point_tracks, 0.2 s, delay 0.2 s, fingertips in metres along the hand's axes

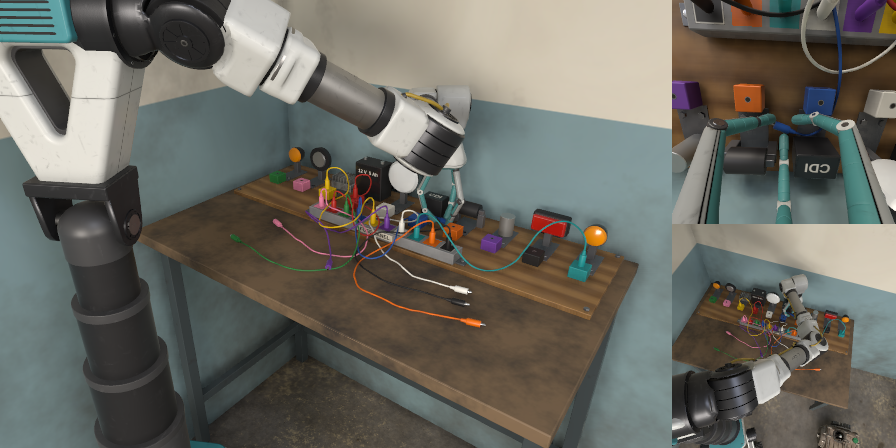R 266 -13 1292, 2 89 46, -41 -42 81, 29, tips 0 -21 200, 17 11 199, -18 11 199. Base. Camera 608, -1 -89 -46
0: (445.7, 173.0, 1.236)
1: (447.6, 222.0, 1.272)
2: (436.2, 214.0, 1.311)
3 thumb: (0.000, -0.021, 0.200)
4 index: (0.017, 0.011, 0.199)
5 middle: (-0.018, 0.011, 0.199)
base: (0.000, 0.000, 0.000)

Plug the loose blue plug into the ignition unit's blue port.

0: (440.9, 175.7, 1.224)
1: (445.3, 222.6, 1.271)
2: (438.0, 214.0, 1.307)
3 thumb: (0.000, -0.017, 0.199)
4 index: (0.015, 0.007, 0.198)
5 middle: (-0.013, 0.008, 0.199)
